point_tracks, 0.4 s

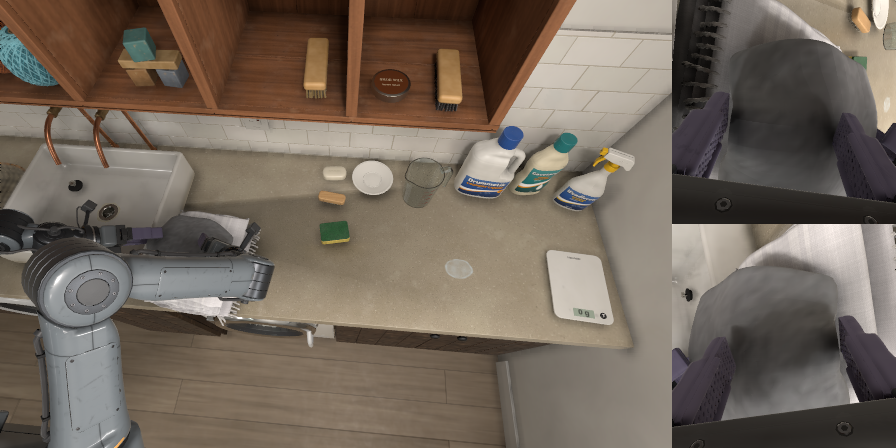R -317 57 894, -52 -19 83, 73 41 55, 80. L -507 33 910, 67 -3 74, 72 -20 -66, 80. Base. Camera 1026, 0 -44 -90
0: (228.7, 256.5, 0.794)
1: (199.7, 237.1, 0.866)
2: (234.1, 251.0, 0.921)
10: (97.7, 237.7, 0.821)
11: (157.0, 231.5, 0.876)
12: (144.0, 238.1, 0.943)
base: (0.000, 0.000, 0.000)

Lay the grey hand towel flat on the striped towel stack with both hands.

0: (230.3, 261.0, 0.823)
1: (201.7, 242.0, 0.894)
2: (233.8, 254.6, 0.949)
10: (106.9, 242.9, 0.847)
11: (163.5, 236.4, 0.903)
12: (151.4, 242.6, 0.968)
